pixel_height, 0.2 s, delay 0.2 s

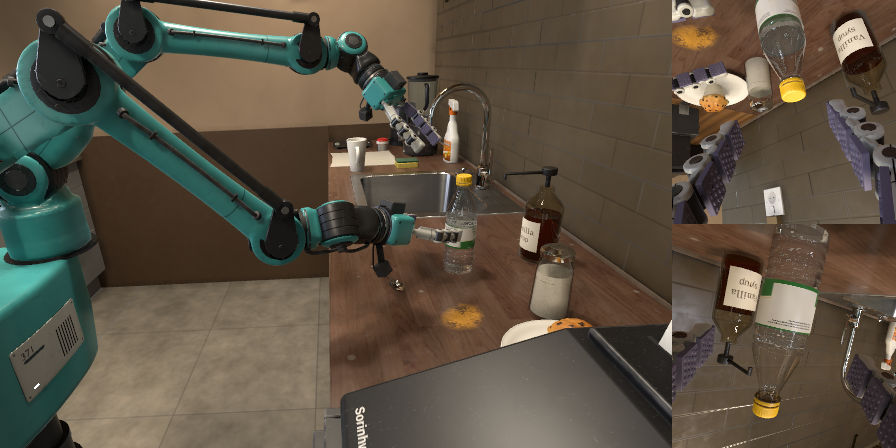R 184 320 779, 76 29 59, -62 0 79, 104. L 180 163 877, 58 70 -41, 58 0 81, 70. Camera 447, -2 36 93, 100 4 0

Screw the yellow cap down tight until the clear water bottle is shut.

R429226131500500500500 L419136291500500500500
